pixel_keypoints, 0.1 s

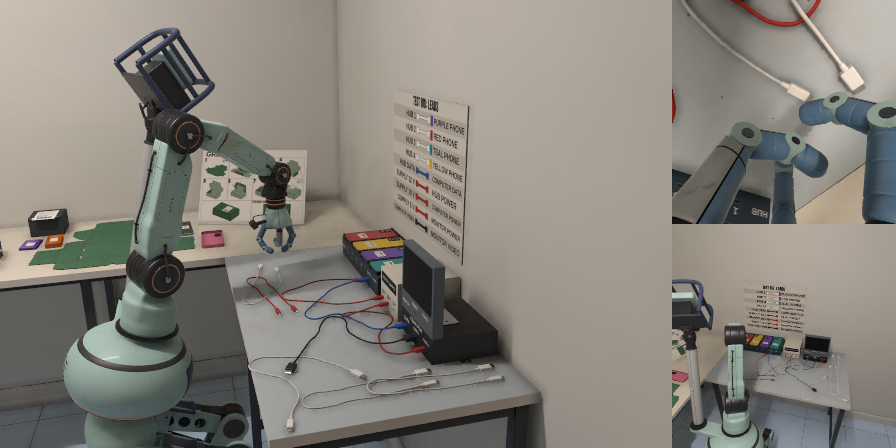R -177 91 1884, 2 95 30, -28 -29 92, 30, tips 0 25 105, 19 11 133, -19 11 133. Base. Camera 710, -2 -95 -30

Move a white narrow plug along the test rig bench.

R440487500443548498440538502t500503496i500500500m500500500
